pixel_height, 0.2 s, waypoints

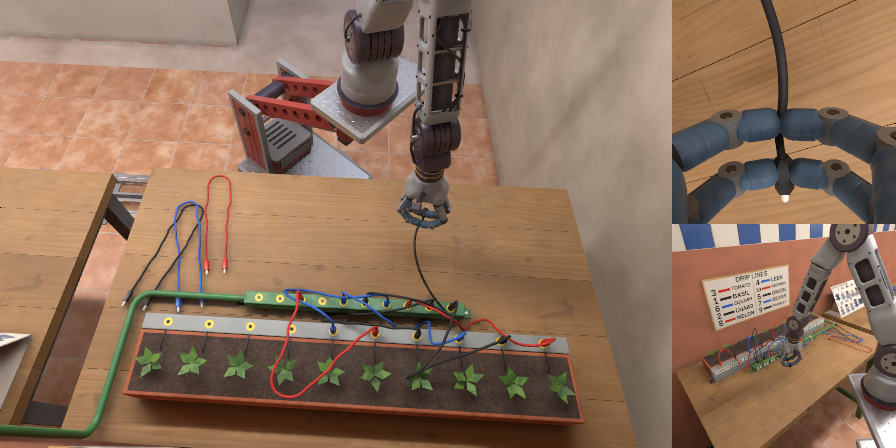R 217 831 478, 7 98 -21, -91 14 39, 0, tips 19 -8 129, 18 5 128, -18 10 131, -18 -11 131. Base. Camera 939, 1 87 49, 100 -1 0

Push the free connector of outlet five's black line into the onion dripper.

R406226147478503499500t500516488i500475481m500470476r500532476 B500500500
